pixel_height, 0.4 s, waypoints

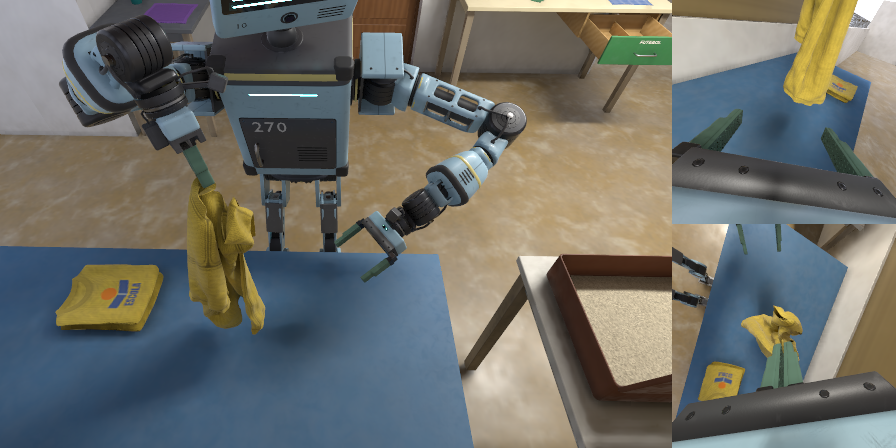R -217 447 485, 26 94 -20, 52 -31 -80, 3. L 42 776 557, -80 38 -47, -51 0 86, 110. Base. Camera 1000, 0 76 65, 100 0 0

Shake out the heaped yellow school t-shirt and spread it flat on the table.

R204177553500500500497 L352258223500500500500 B499500500
